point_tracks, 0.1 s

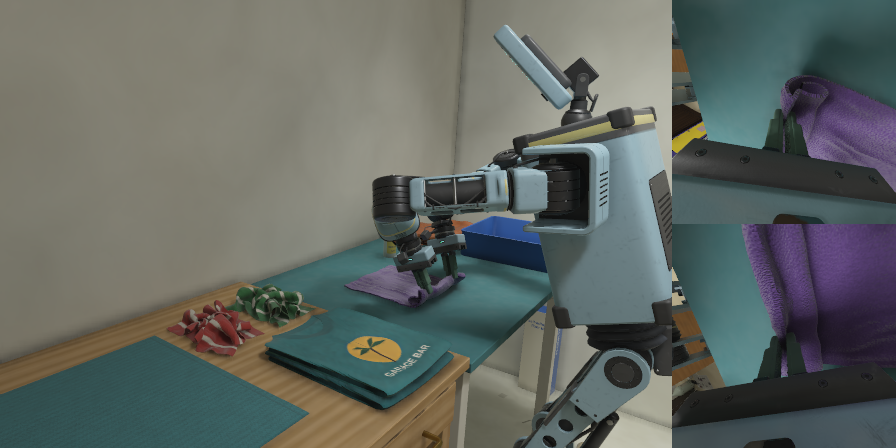R 363 160 1626, 15 98 -14, -73 20 65, 9. L 262 189 1498, 38 91 15, -74 20 64, 5. Base. Camera 1381, 2 -97 -24
0: (444.2, 236.5, 1.643)
1: (455.1, 273.6, 1.616)
2: (446.9, 274.9, 1.635)
10: (411.0, 250.9, 1.479)
11: (422.2, 289.1, 1.506)
12: (429.6, 288.0, 1.490)
base: (0.000, 0.000, 0.000)

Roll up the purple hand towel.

0: (437.0, 236.7, 1.659)
1: (451.6, 271.8, 1.622)
2: (444.9, 274.1, 1.639)
10: (402.9, 250.9, 1.496)
11: (419.7, 288.0, 1.510)
12: (426.2, 285.8, 1.496)
